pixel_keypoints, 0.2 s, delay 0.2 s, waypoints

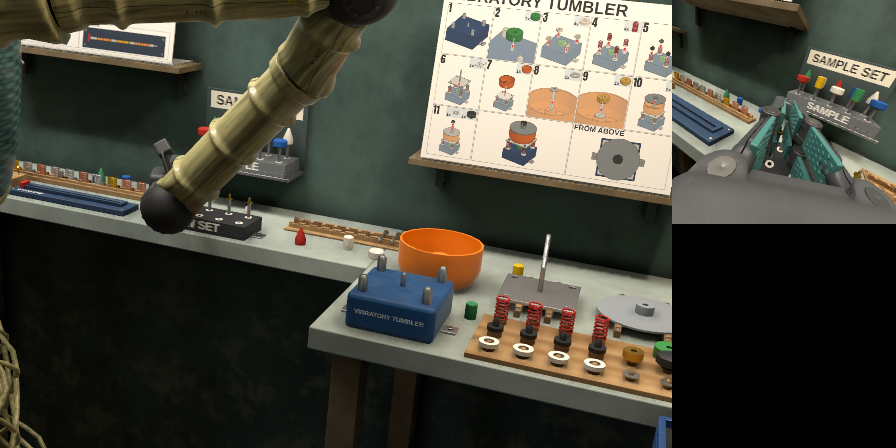R -281 -96 1611, -8 -30 95, 99 6 11, 9. Camera 520, 8 -95 -30

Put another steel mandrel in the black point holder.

R339449501339423501350424500
